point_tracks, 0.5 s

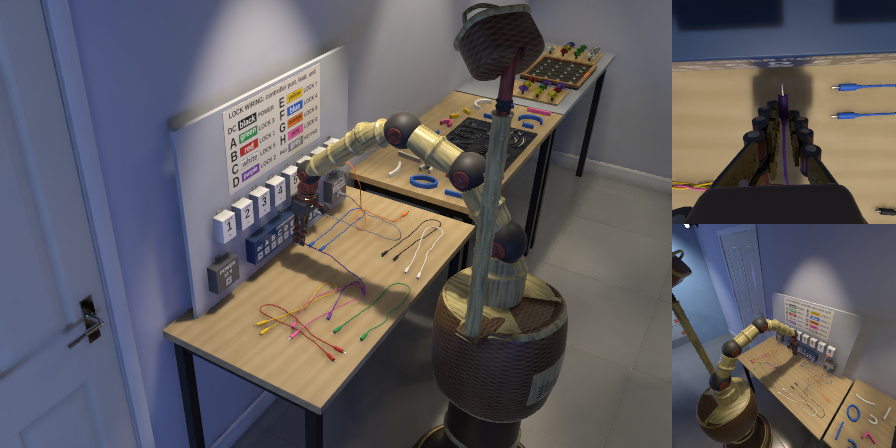R -124 49 2429, -13 79 59, 53 -45 72, 10. Base. Camera 1453, 1 -84 -54
0: (303.4, 209.5, 2.358)
1: (297.5, 238.9, 2.418)
2: (302.3, 234.9, 2.440)
base: (0.000, 0.000, 0.000)

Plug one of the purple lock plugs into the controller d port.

0: (303.1, 209.4, 2.358)
1: (297.6, 237.9, 2.422)
2: (300.8, 235.3, 2.437)
